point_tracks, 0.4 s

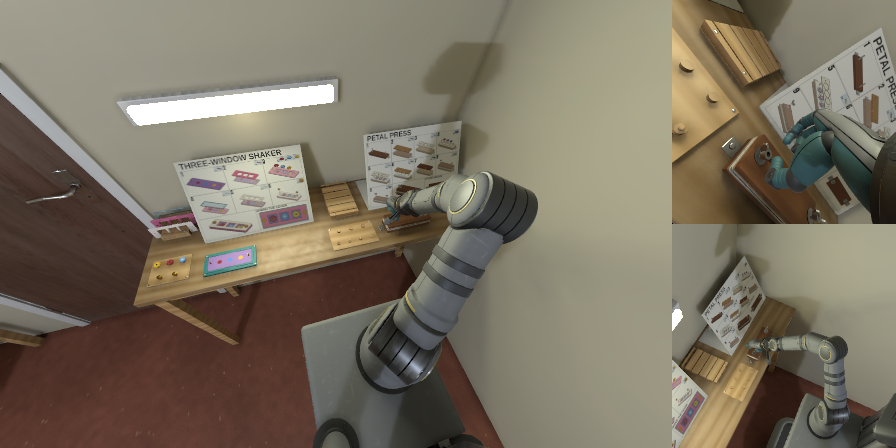R 215 -37 855, 17 53 83, -27 -78 56, 12, tips 15 22 91, 14 57 91, 5 36 62. Base. Camera 1542, 0 -62 -79
0: (392.6, 193.1, 0.755)
1: (393.0, 216.6, 0.846)
2: (389.6, 210.2, 0.864)
3: (0.015, 0.022, 0.091)
4: (0.014, 0.057, 0.091)
5: (0.005, 0.036, 0.062)
base: (0.000, 0.000, 0.000)

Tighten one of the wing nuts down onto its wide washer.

0: (405.1, 190.7, 0.743)
1: (394.2, 212.9, 0.842)
2: (391.2, 205.7, 0.856)
